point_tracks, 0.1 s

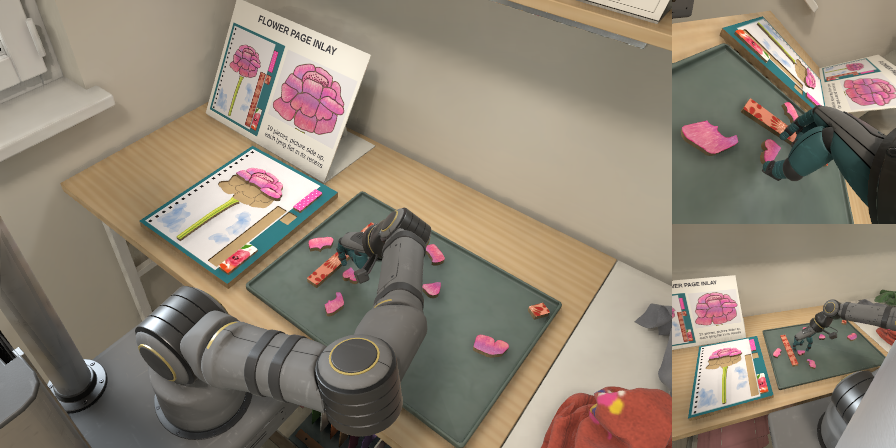R 31 87 1062, -3 69 72, -59 -59 55, 24, tips 13 14 104, 13 65 106, 5 37 62. Base. Camera 845, 1 -71 -71
0: (354.8, 225.0, 0.976)
1: (358.4, 275.9, 1.050)
2: (344.3, 261.1, 1.075)
3: (0.013, 0.014, 0.104)
4: (0.013, 0.065, 0.106)
5: (0.005, 0.037, 0.062)
base: (0.000, 0.000, 0.000)

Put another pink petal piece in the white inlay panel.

0: (353.8, 229.6, 0.984)
1: (358.2, 279.8, 1.058)
2: (344.1, 265.0, 1.082)
5: (0.005, 0.037, 0.061)
